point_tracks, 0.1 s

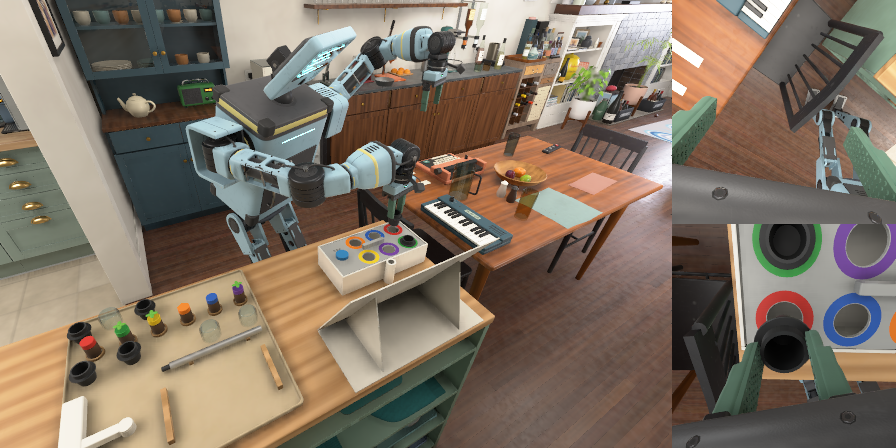R 197 -40 1109, -2 81 58, -72 39 -58, 37. L 360 -458 1280, -2 81 58, -59 46 -66, 110. Base. Camera 756, 1 -81 -58
0: (399.2, 178.6, 1.039)
1: (399.6, 207.7, 1.126)
2: (389.0, 214.1, 1.093)
10: (435.3, 69.2, 1.210)
11: (422.2, 107.1, 1.237)
12: (435.9, 99.4, 1.323)
base: (0.000, 0.000, 0.000)

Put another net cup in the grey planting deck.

0: (399.0, 178.7, 1.038)
1: (396.3, 209.9, 1.113)
2: (392.6, 212.2, 1.102)
10: (435.1, 68.9, 1.209)
11: (422.1, 106.9, 1.236)
12: (435.8, 99.2, 1.322)
